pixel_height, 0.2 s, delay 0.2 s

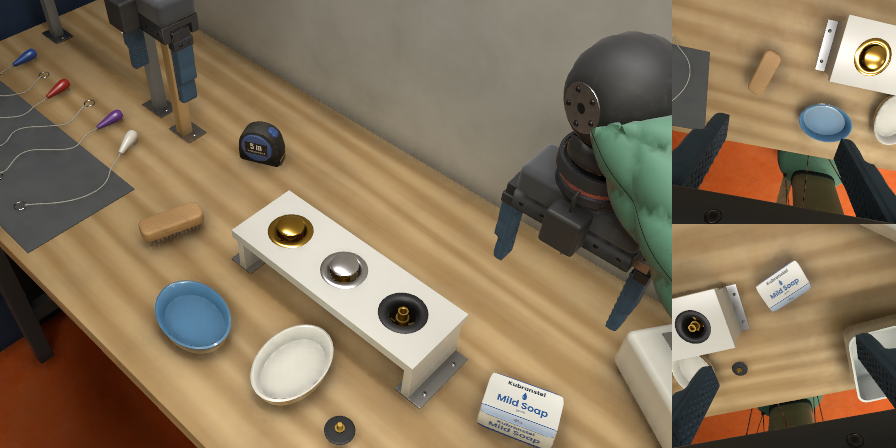R 214 516 423, 0 100 0, 73 0 -69, 110. L -200 498 718, -1 100 0, 71 1 -70, 85. Camera 802, 1 72 69, 100 -1 0

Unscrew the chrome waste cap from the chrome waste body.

R558277286500500500500 L224118267500503500488
